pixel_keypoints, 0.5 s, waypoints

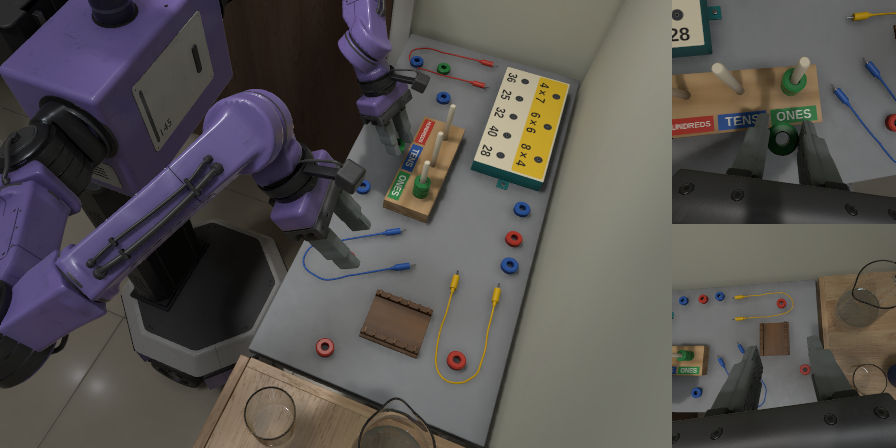R 20 22 717, 53 57 63, -27 82 -51, 48. L 123 -158 1098, 35 72 60, -64 65 -41, 31. Camera 974, 1 -53 -85

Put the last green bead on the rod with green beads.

R460438500520491500507558500 L576308444590397453596387441
